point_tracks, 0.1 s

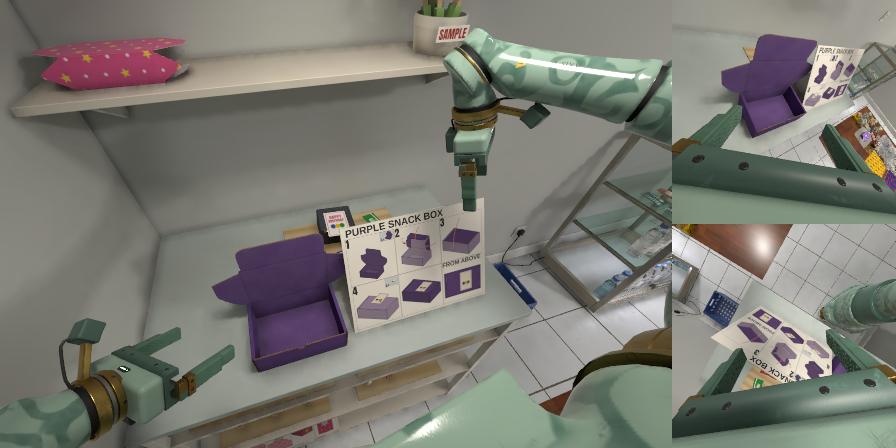R 263 -72 538, 28 77 57, -48 63 -62, 110. L -219 192 455, 42 -11 90, 91 7 -41, 110. Base. Head -24 45. Camera 769, 0 -71 -70
0: (474.3, 122.8, 0.470)
1: (480.5, 167.4, 0.578)
2: (468.1, 205.2, 0.498)
10: (112.5, 392.9, 0.347)
11: (227.9, 354.7, 0.428)
12: (169.8, 334.3, 0.482)
base: (0.000, 0.000, 0.000)
head: (-0.424, 0.778)

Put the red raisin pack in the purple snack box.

0: (474.7, 122.9, 0.470)
1: (480.8, 167.5, 0.578)
2: (468.5, 205.2, 0.498)
10: (113.3, 392.7, 0.347)
11: (228.5, 354.5, 0.428)
12: (170.4, 334.1, 0.482)
base: (-0.009, -0.021, 0.056)
